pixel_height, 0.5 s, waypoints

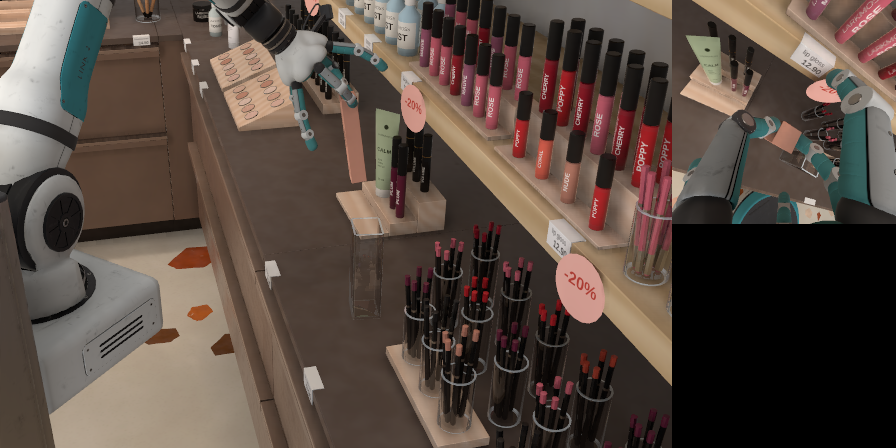R 23 542 1444, 70 71 11, -8 23 -97, 84, tips 0 -21 146, 80 -26 147, 11 17 147, -64 88 136, -106 -35 135. Camera 874, 1 48 88, 100 -1 0

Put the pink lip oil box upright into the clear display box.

R355107352500501500486t500502499i500500500m499497499r500500500l500500500
